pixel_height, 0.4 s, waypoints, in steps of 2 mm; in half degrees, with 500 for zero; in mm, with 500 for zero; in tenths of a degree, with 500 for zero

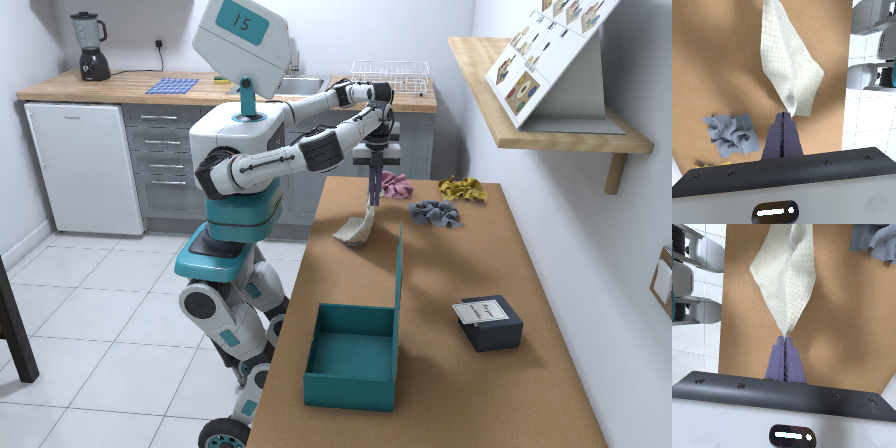R 113 671 1416, 0 100 0, 100 0 -2, 2. L 133 670 1619, 0 100 0, -100 0 5, 2. Base. Camera 1673, 0 47 88, 100 0 0

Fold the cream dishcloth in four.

R370188527500505500498 L373160527500503500498
